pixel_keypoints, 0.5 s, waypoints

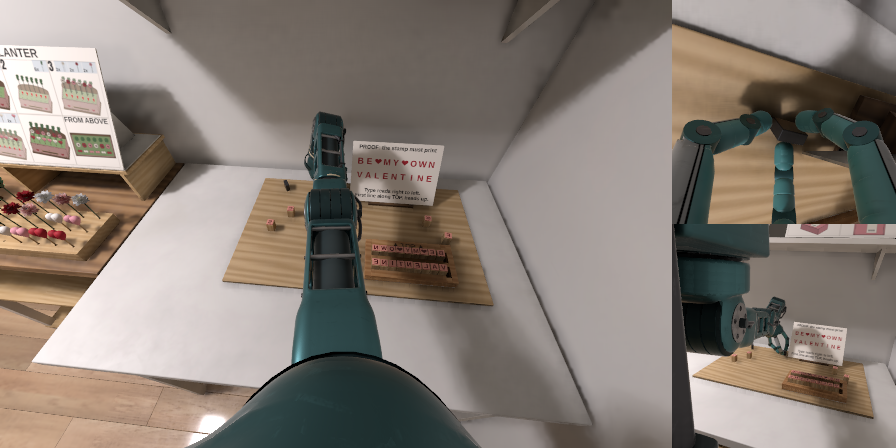R 5 -113 819, 38 51 77, 89 2 -45, 26, tips 0 -21 152, 18 11 153, -18 11 153. Base. Camera 586, 0 -64 -76

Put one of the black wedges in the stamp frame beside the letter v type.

R485408500495447497506446503i494496500m506496500 B500500500
